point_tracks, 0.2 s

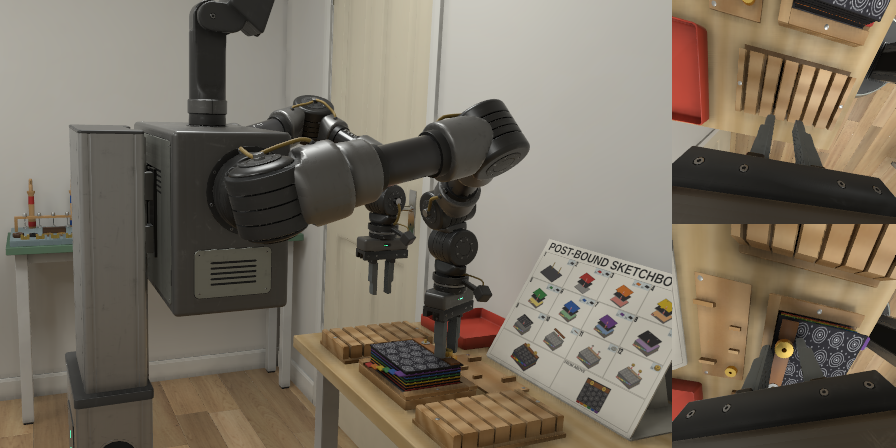R 216 245 1363, -3 98 17, -65 11 -75, 34. L 102 148 1598, -3 99 17, -91 4 -40, 26. Base. Camera 544, 3 -98 -17
0: (448.9, 288.5, 1.342)
1: (452.3, 344.4, 1.383)
2: (437.7, 351.0, 1.342)
10: (381.7, 236.3, 1.578)
11: (370.4, 288.2, 1.589)
12: (388.1, 286.7, 1.607)
base: (0.000, 0.000, 0.000)

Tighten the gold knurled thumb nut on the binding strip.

0: (449.2, 288.8, 1.342)
1: (447.8, 345.5, 1.377)
2: (443.0, 350.6, 1.347)
10: (381.6, 236.3, 1.578)
11: (370.3, 288.2, 1.589)
12: (388.0, 286.7, 1.607)
